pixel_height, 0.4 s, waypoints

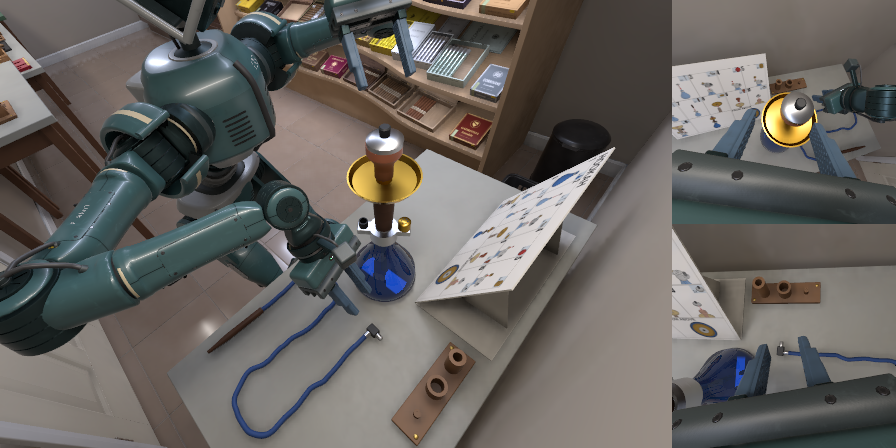R -20 491 239, 43 86 -27, -53 0 -85, 34. L 46 229 465, 22 75 -63, -95 1 -32, 65. Base. Camera 722, -9 77 63, 99 11 0

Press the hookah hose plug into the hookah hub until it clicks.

R361301188505512508500 L406093425473539497511 B500500500
